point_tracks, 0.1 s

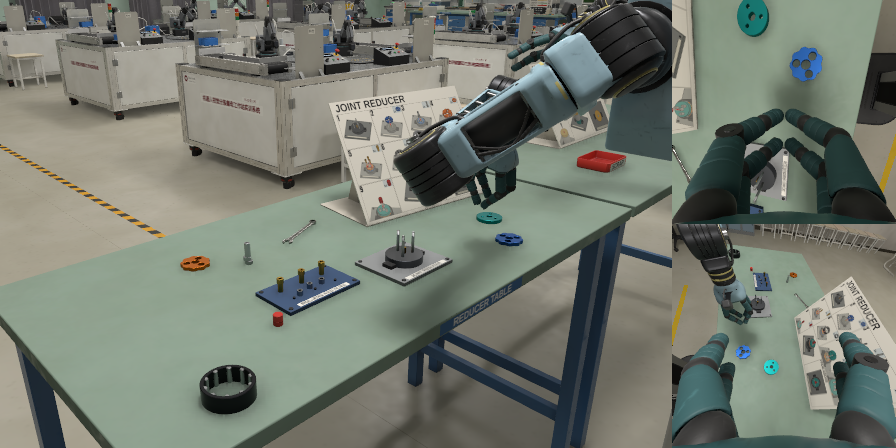R 443 -341 1331, -75 65 -7, -50 -50 70, 112, tips 19 -66 131, 19 66 131, -19 66 131, -19 -66 131. L 306 -54 1225, -3 80 60, 70 45 -56, 1, tips 19 9 131, 19 -8 131, -19 -9 131, -19 9 131. Base. Camera 525, -1 -93 -37
0: (574.9, 34.6, 1.340)
1: (558.2, 78.8, 1.285)
2: (514.2, 59.4, 1.377)
3: (0.019, -0.066, 0.131)
4: (0.019, 0.066, 0.131)
5: (-0.019, 0.066, 0.131)
6: (-0.019, -0.066, 0.131)
10: (497.0, 144.4, 1.152)
11: (489.9, 198.3, 1.219)
12: (481.4, 194.0, 1.230)
13: (0.019, 0.009, 0.131)
14: (0.019, -0.008, 0.131)
15: (-0.019, -0.009, 0.131)
16: (-0.019, 0.009, 0.131)
base: (0.000, 0.000, 0.000)

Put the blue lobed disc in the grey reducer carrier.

0: (574.7, 34.5, 1.339)
1: (558.1, 78.8, 1.284)
2: (514.1, 59.4, 1.377)
10: (498.3, 144.1, 1.155)
11: (493.2, 199.0, 1.218)
12: (480.9, 192.9, 1.235)
13: (0.019, 0.016, 0.131)
14: (0.019, -0.017, 0.131)
15: (-0.019, -0.017, 0.131)
16: (-0.019, 0.017, 0.131)
